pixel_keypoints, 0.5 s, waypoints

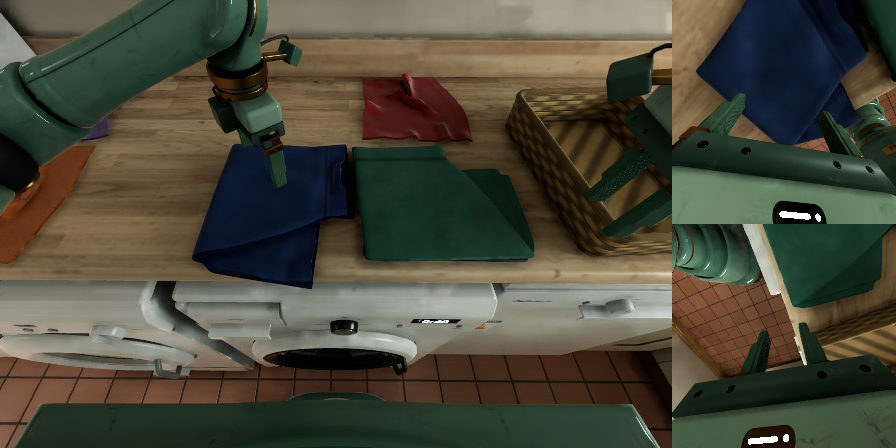R 308 -17 313, 0 56 83, 12 -82 56, 41. L -121 -108 456, -2 54 84, 58 69 -43, 102. Base. Head 0 56. Camera 1340, 0 -56 -83

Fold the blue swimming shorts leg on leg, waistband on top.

R881335493784508503763448493 L413331579438464546425387572 B500500500
